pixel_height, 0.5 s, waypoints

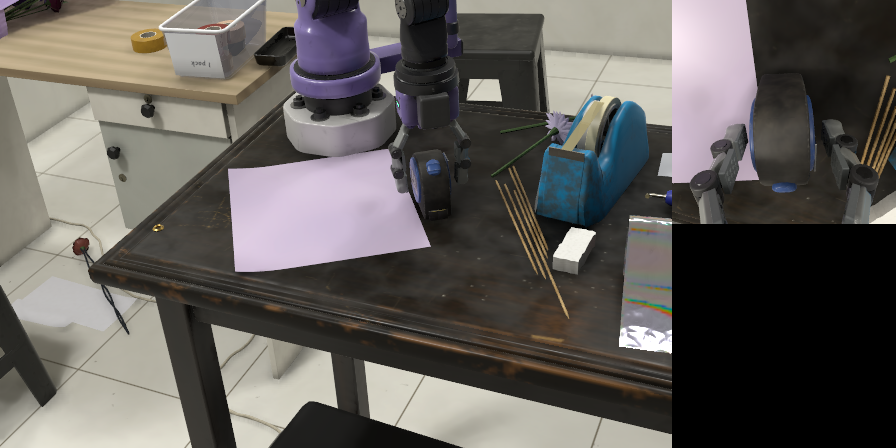R 59 535 946, 0 100 0, 99 0 13, 57. Camera 572, -5 53 85, 100 10 0

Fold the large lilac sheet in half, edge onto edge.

R423142085500502500505
